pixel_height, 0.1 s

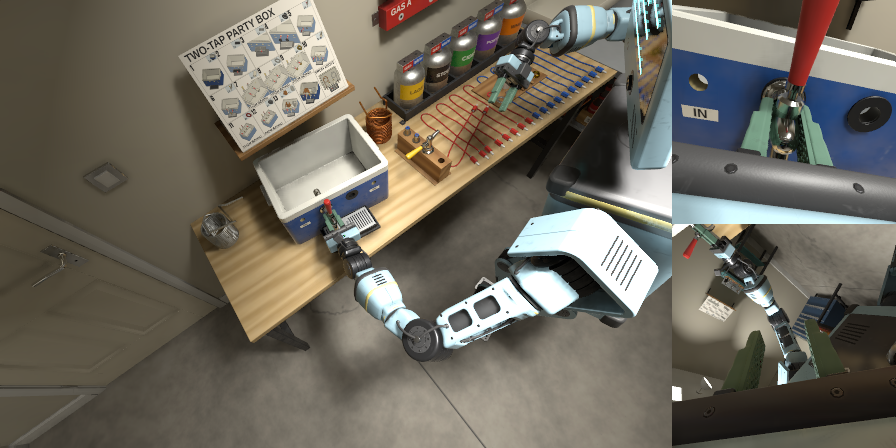R 382 738 765, -50 44 -75, 74 66 -11, 42. L -169 920 522, -43 1 90, 90 2 43, 23. Base. Camera 1079, -14 87 46, 99 16 0

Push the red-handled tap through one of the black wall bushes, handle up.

R497102341 L330215158499500500523 B500500500
